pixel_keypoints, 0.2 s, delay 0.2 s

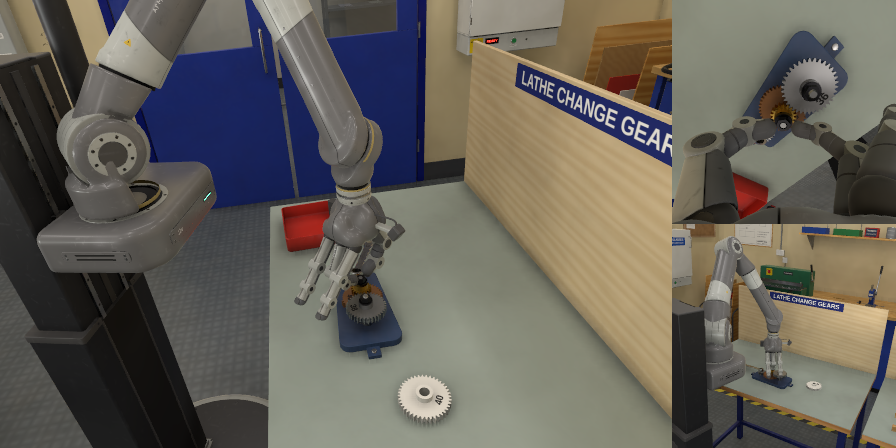R 47 104 870, 9 85 51, -72 41 -56, 19, tips 0 -22 158, 30 125 157, 0 20 161, -30 123 159. Base. Camera 619, -9 -86 -51

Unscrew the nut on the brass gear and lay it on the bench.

R518499502530578486515577518t500505500i500501500m500495500r500502498
